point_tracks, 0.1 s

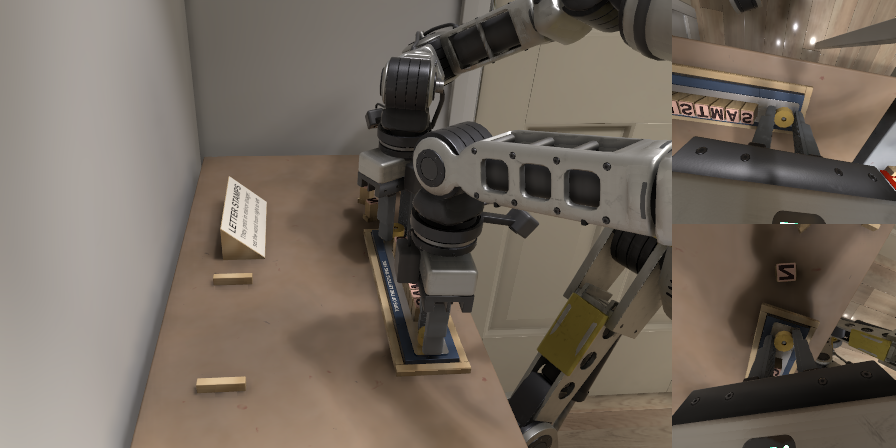R 85 5 848, -3 86 52, 81 -29 51, 25. L 104 119 656, -3 86 51, 2 51 -86, 25. Base. Camera 468, 2 -86 -51
0: (401.6, 148.4, 0.786)
1: (382.4, 230.8, 0.836)
2: (406.4, 221.7, 0.859)
10: (442.6, 239.5, 0.595)
11: (432.7, 345.7, 0.637)
12: (426.5, 318.4, 0.676)
base: (0.000, 0.000, 0.000)

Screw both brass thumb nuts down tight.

0: (401.6, 148.7, 0.785)
1: (378.5, 232.8, 0.832)
2: (410.2, 220.4, 0.863)
10: (442.7, 239.9, 0.594)
11: (433.6, 349.3, 0.632)
12: (425.9, 315.9, 0.679)
